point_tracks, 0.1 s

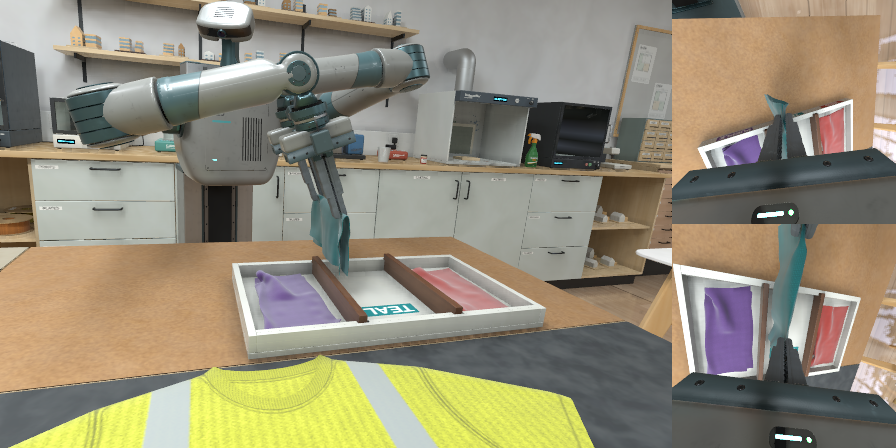R 5 -26 806, 28 90 33, 92 -35 18, 2. L -43 -71 969, 28 90 34, 92 -35 17, 8. Base. Camera 343, 6 -97 -23
0: (319.4, 149.9, 0.766)
1: (332.1, 211.4, 0.804)
2: (342.7, 207.4, 0.808)
10: (300.7, 142.9, 0.929)
11: (322.1, 190.6, 0.972)
12: (311.0, 194.6, 0.967)
base: (0.000, 0.000, 0.000)

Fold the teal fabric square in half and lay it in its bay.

0: (348.2, 155.9, 0.737)
1: (366.0, 217.5, 0.777)
2: (377.5, 211.6, 0.781)
10: (322.9, 146.8, 0.899)
11: (348.8, 193.2, 0.942)
12: (338.8, 198.2, 0.939)
